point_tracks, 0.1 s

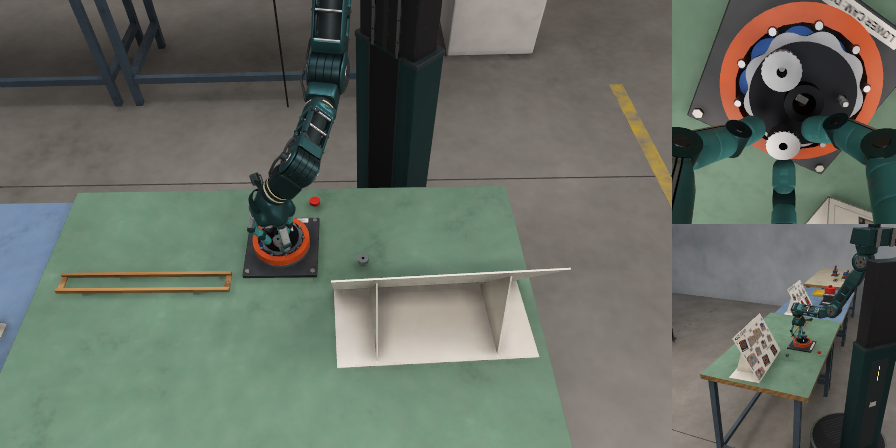R -133 35 1250, 4 63 77, 100 -1 -5, 32, tips 0 -25 153, 21 12 152, -21 12 152. Base. Camera 1859, -4 -64 -77
0: (270.7, 203.8, 1.158)
1: (266.4, 238.1, 1.252)
2: (288.8, 238.1, 1.249)
3: (0.000, -0.025, 0.153)
4: (0.021, 0.012, 0.152)
5: (-0.021, 0.012, 0.152)
base: (0.000, 0.000, 0.000)

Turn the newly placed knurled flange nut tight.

0: (270.9, 203.4, 1.158)
1: (267.0, 241.9, 1.244)
2: (287.9, 234.0, 1.257)
3: (0.000, -0.024, 0.153)
4: (0.022, 0.012, 0.152)
